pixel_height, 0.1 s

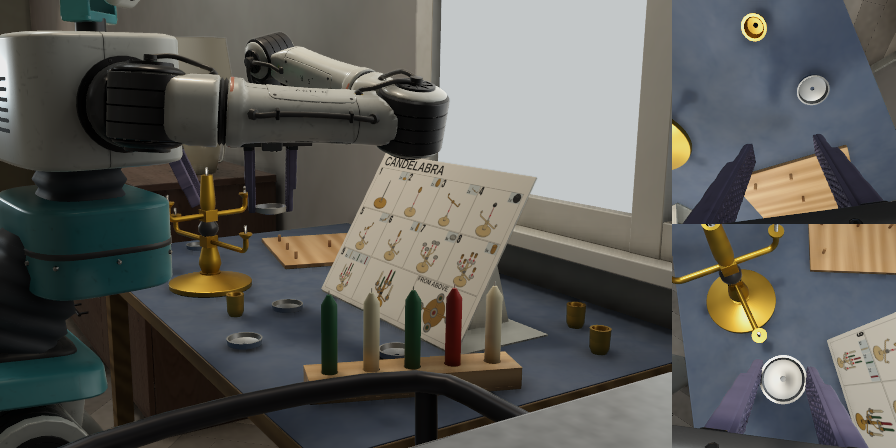R -110 216 1276, -5 92 39, 99 0 14, 50. L -306 272 1675, 40 92 2, -5 1 100, 69. Base. Camera 401, 0 19 98, 100 0 0

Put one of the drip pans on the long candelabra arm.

R252196188501500500490 L196209093500473500500 B500500500
